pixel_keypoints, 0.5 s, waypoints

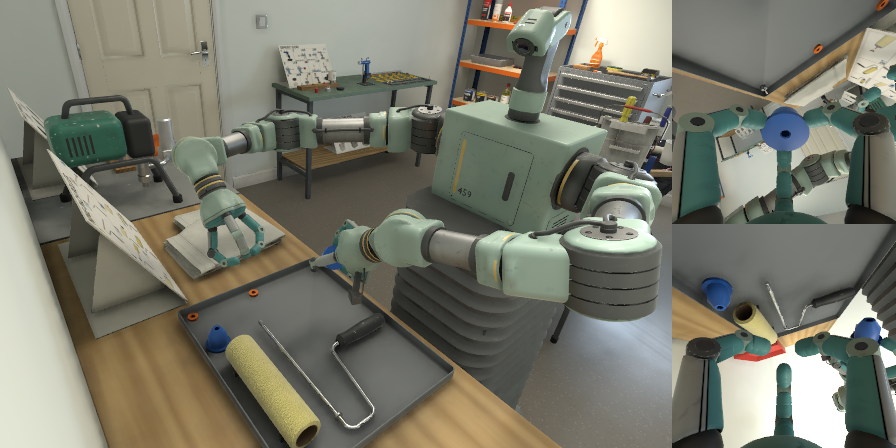R -179 71 841, 47 88 -5, 86 -47 -22, 29, tips 0 -24 132, 19 11 132, -18 11 132. L -7 71 863, -48 21 85, -83 20 -52, 44, tips 0 32 134, 25 -14 132, -25 -14 132. Base. Camera 654, 6 -86 -50

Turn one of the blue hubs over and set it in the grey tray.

R363514464362592525386590538t500501501i501501501m498501501 L497498591477563560496556547t500496498i493503497m507503497 B501500500
